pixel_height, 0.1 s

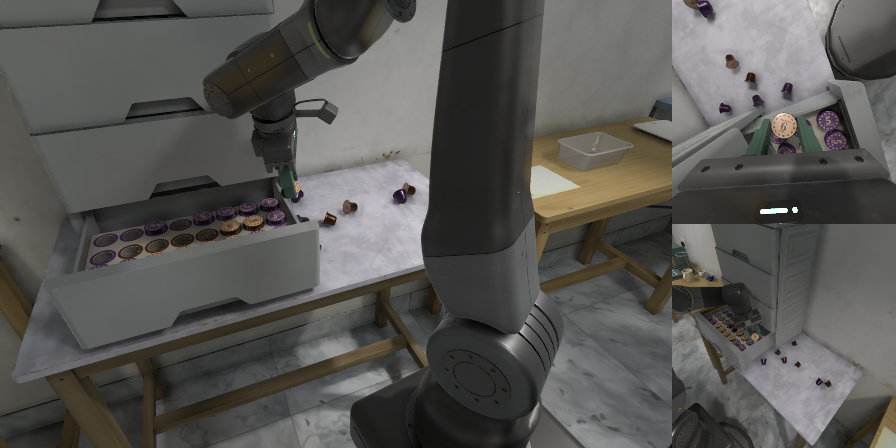R -86 349 639, 9 97 22, 3 22 -97, 36. Base. Camera 536, 0 57 82, 100 1 0

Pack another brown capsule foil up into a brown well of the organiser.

R258187192496486480498 B500500500
